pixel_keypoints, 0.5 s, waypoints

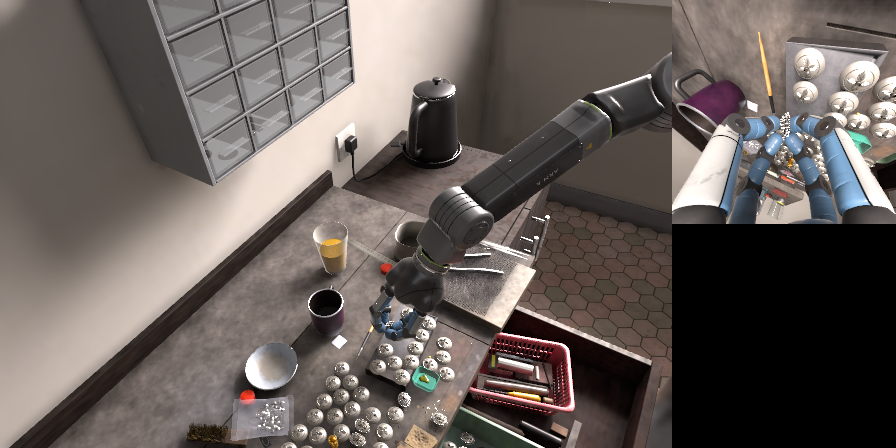R 94 184 799, -37 77 52, 31 63 -71, 14, tips 0 -17 146, 15 1 146, 0 13 145, -13 0 145. Camera 1515, -10 -74 -66

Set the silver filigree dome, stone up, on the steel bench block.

R580589516546648511553667516t500502499i498497499m500499500r500500500
